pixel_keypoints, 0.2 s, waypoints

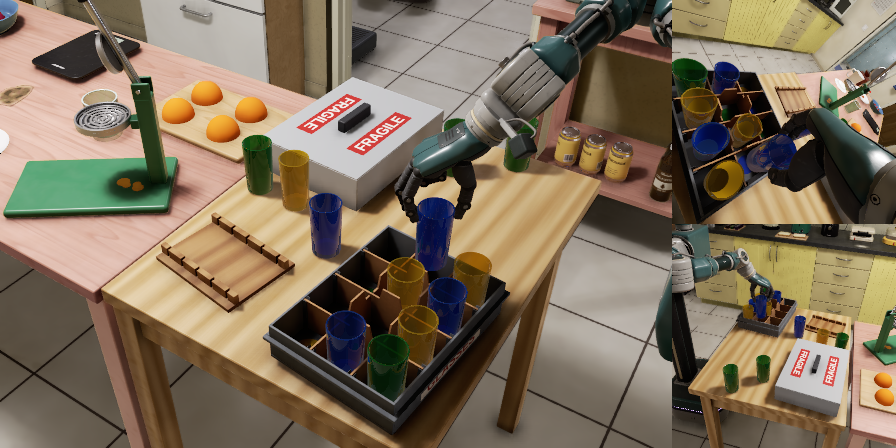R 144 -19 1070, 1 77 64, -100 -1 3, 46, tips 15 15 124, 24 77 125, 6 76 125, -10 42 56, -22 42 51. Camera 832, 0 -77 -63

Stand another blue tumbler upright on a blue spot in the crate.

R602414527613513525578513525t500514498i499493499m500493498r500500500l501500500
